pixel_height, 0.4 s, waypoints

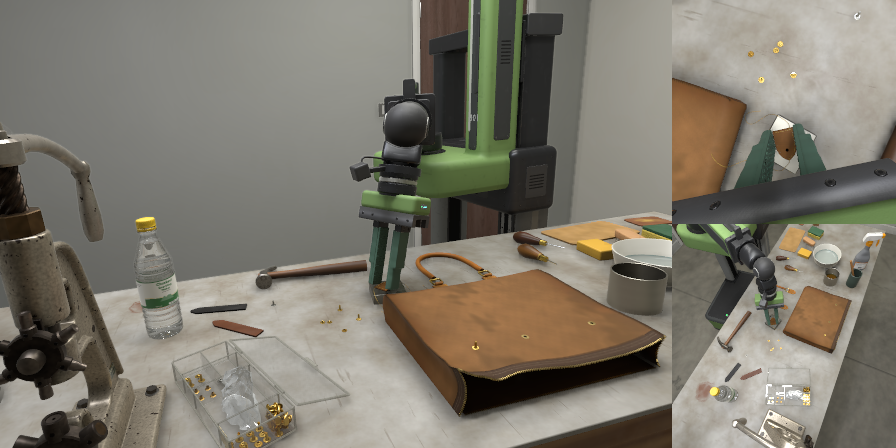R 63 295 677, -19 96 -19, -71 0 70, 25. Camera 330, -2 28 96, 100 6 0

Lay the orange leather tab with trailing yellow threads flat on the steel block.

R383280032500500500494
